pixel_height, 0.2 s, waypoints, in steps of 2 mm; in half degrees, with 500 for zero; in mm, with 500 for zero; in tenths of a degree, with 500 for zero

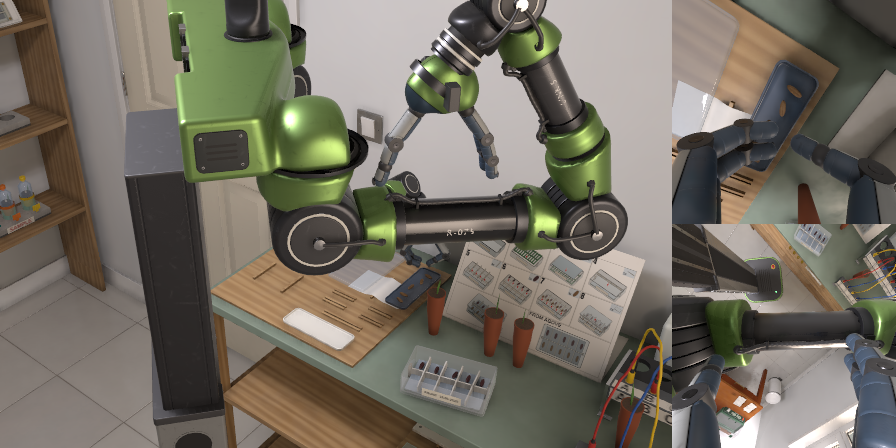R 129 483 893, 0 100 0, 98 0 21, 126, tips 0 -75 146, 12 74 147, -12 74 147. L 229 1199 1685, 0 100 0, 97 0 -26, 12, tips 0 15 129, 12 -14 131, -12 -14 130. Base. Camera 2128, 0 54 84, 100 0 0

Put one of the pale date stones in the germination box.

R435169822 L422270456500506500499t500499500i500500500m500500500 B500500500
